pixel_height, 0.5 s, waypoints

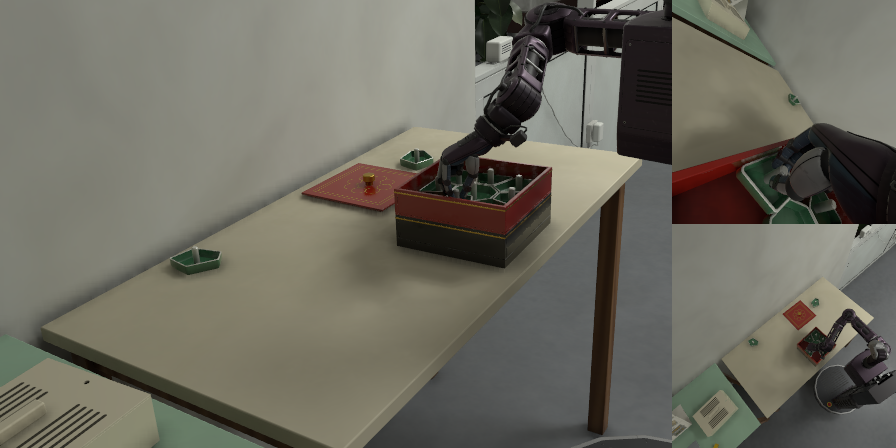R 183 555 1386, -9 100 2, -100 -9 4, 6, tips 12 30 105, 20 48 106, 6 48 106, -8 35 51, -18 34 46. Base. Camera 673, -3 40 92, 100 8 0

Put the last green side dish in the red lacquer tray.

R456199105500500500494t500506499i499497499m499496498r500500500l500500501 B500500500
